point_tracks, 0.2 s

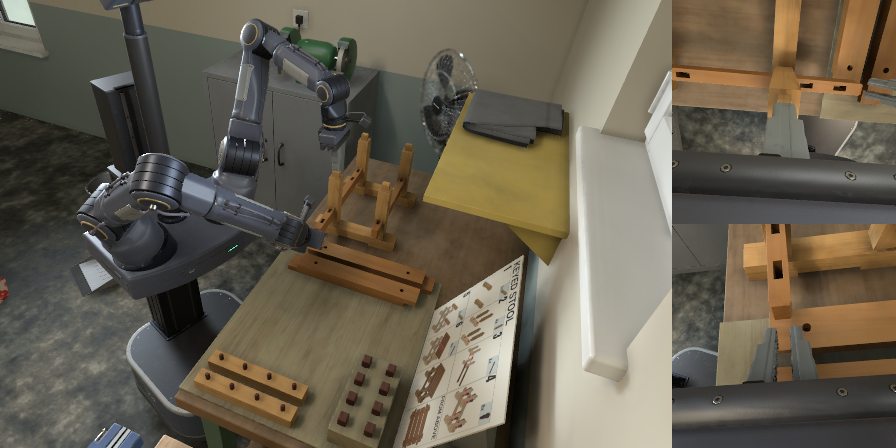R -64 40 1290, 24 12 96, 92 28 -26, 11. L 2 -167 1315, 4 81 59, -37 56 -74, 0. Base. Camera 928, 5 -78 -62
0: (298.8, 233.3, 1.174)
1: (307.1, 235.7, 1.294)
2: (317.2, 238.9, 1.286)
10: (333.9, 126.0, 1.244)
11: (334.4, 166.6, 1.308)
12: (337.0, 163.3, 1.322)
base: (0.000, 0.000, 0.000)

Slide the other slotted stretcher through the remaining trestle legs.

0: (299.0, 233.2, 1.175)
1: (309.0, 236.3, 1.293)
2: (315.5, 238.4, 1.288)
10: (333.7, 127.8, 1.248)
11: (334.3, 168.2, 1.311)
12: (336.9, 165.0, 1.326)
